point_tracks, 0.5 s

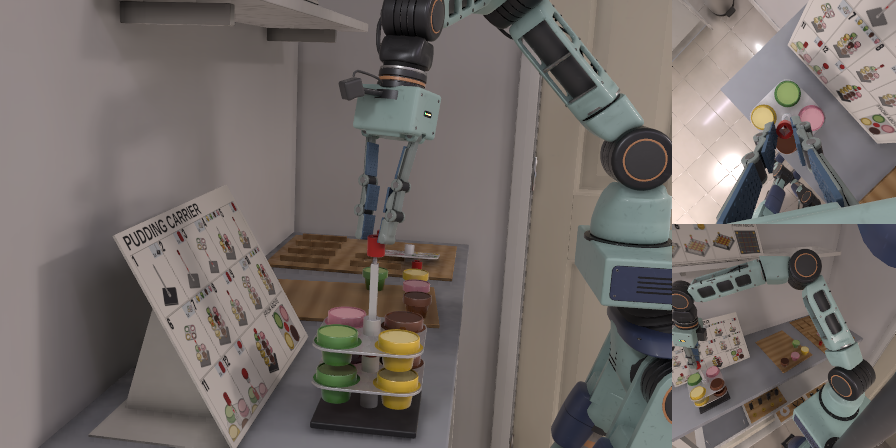R 54 2 1029, -17 99 4, -78 -16 60, 23. Base. Camera 474, 3 -98 -20
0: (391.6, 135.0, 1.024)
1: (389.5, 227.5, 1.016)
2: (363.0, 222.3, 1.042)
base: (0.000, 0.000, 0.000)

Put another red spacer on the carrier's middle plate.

0: (390.9, 148.6, 1.028)
1: (385.6, 240.2, 1.022)
2: (365.5, 236.0, 1.042)
